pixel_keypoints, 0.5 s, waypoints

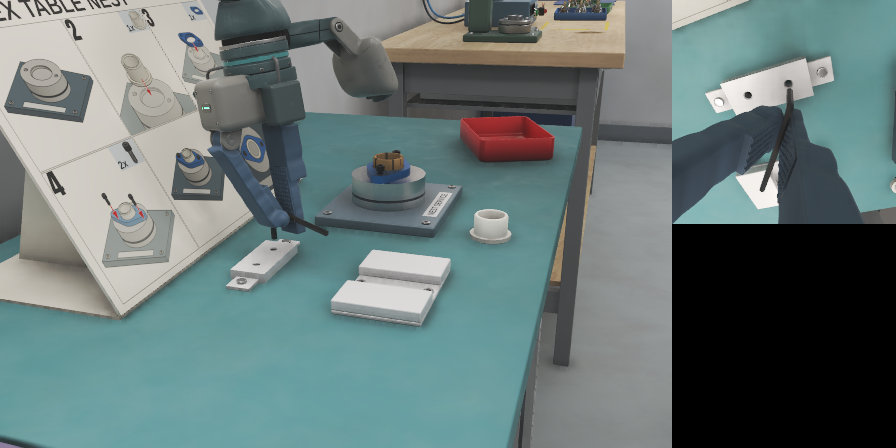R -48 -3 727, 17 95 26, 80 -28 53, 4. Camera 297, -2 -94 -35

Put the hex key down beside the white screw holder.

R429324507440508506456500503
